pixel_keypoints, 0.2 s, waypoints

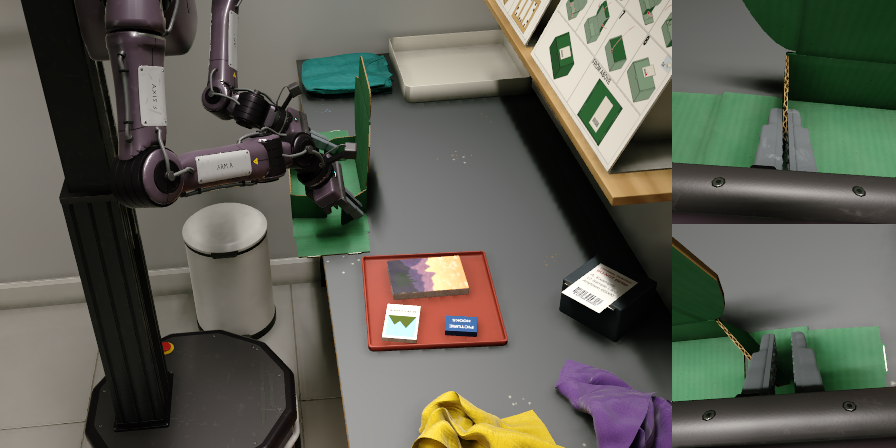R 40 -30 1816, 58 52 63, 10 72 -68, 13. L -10 -176 2045, 86 35 38, 11 58 -80, 2. Base. Camera 1870, -4 -82 -57

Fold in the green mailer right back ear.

R474417515505459516507476516 L448358502494390503494385500 B500500500
